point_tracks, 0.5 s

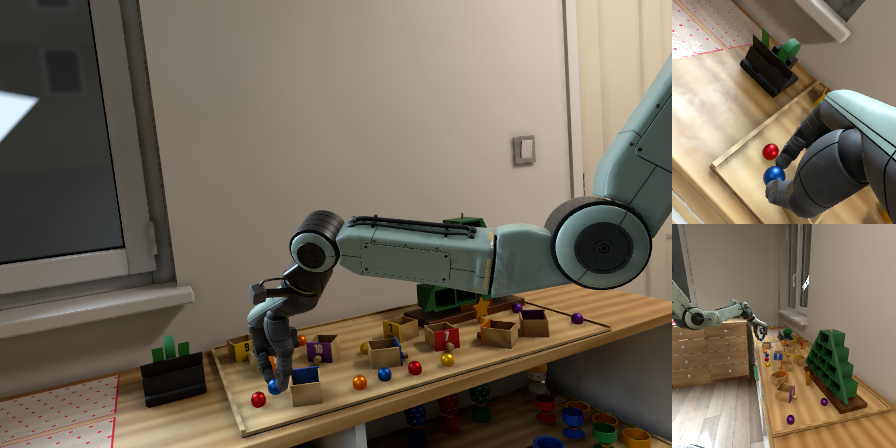R -99 249 764, 6 99 10, -61 -5 79, 6, tips 19 38 149, 21 74 150, 8 53 83, -14 49 74. Base. Camera 391, -10 -99 -10
0: (268.9, 303.5, 0.752)
1: (278.5, 377.5, 0.754)
2: (270.4, 372.6, 0.775)
3: (0.019, 0.038, 0.149)
4: (0.021, 0.074, 0.150)
5: (0.008, 0.053, 0.083)
6: (-0.014, 0.049, 0.074)
base: (0.000, 0.000, 0.000)

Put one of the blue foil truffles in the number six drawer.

0: (291.1, 287.0, 0.796)
1: (300.1, 356.4, 0.801)
2: (293.0, 353.6, 0.815)
3: (0.020, 0.043, 0.148)
4: (0.022, 0.069, 0.149)
5: (0.008, 0.053, 0.082)
6: (-0.013, 0.049, 0.074)
